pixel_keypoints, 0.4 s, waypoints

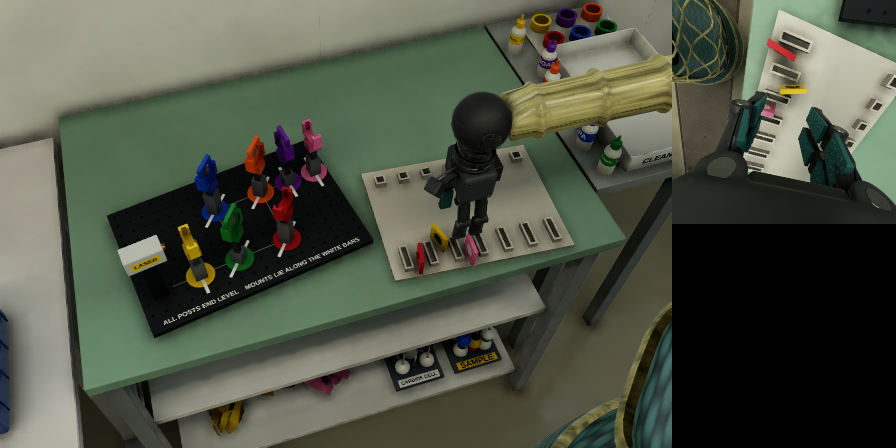R 216 -18 1173, 2 56 83, -26 -79 55, 54. Camera 1849, -1 -58 -81

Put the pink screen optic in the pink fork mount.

R658449510654538508638487508
